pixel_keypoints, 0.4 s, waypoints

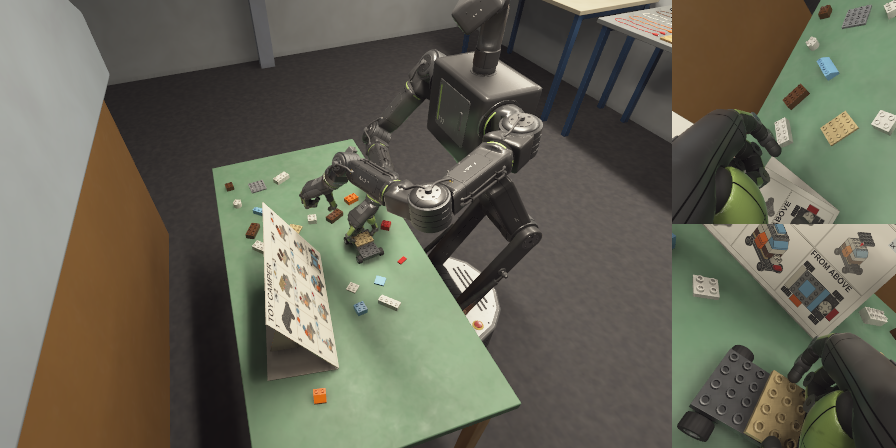R 91 50 1365, 9 76 65, -90 34 -27, 35, tips 15 13 113, 15 81 113, 6 45 63, -10 42 57, -22 41 51. L -54 -51 1258, 6 71 70, 94 19 -27, 40, tips 15 -9 115, 15 -85 117, 7 -44 74, -10 -40 66, -21 -39 60. Base. Camera 1773, -5 -72 -69

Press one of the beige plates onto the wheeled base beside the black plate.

R524481502531518500520525503t500511498i501489498m500500500r500500500l500500500 L478429500492477499472472501t500500500i500500500m500500499r500500500l499500499 B500500500
